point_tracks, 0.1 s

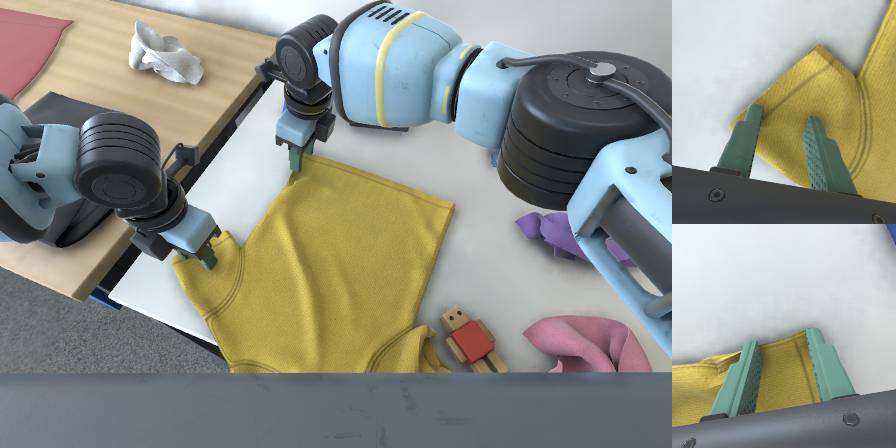R -63 -124 606, -15 46 87, 41 -77 48, 37. L -210 48 501, 0 53 85, 91 36 -22, 35. Base. Head 0 58. Camera 1251, 0 -52 -85
0: (305.8, 104.8, 0.501)
1: (293.6, 166.3, 0.592)
2: (307.9, 145.3, 0.619)
10: (160.8, 210.7, 0.399)
11: (211.2, 261.6, 0.495)
12: (182.0, 248.1, 0.507)
base: (0.000, 0.000, 0.000)
head: (-0.002, 1.020)

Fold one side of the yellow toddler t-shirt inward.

0: (305.7, 105.2, 0.502)
1: (293.9, 166.0, 0.593)
2: (307.4, 146.1, 0.619)
10: (160.5, 210.5, 0.399)
11: (211.0, 261.3, 0.496)
12: (181.7, 247.8, 0.508)
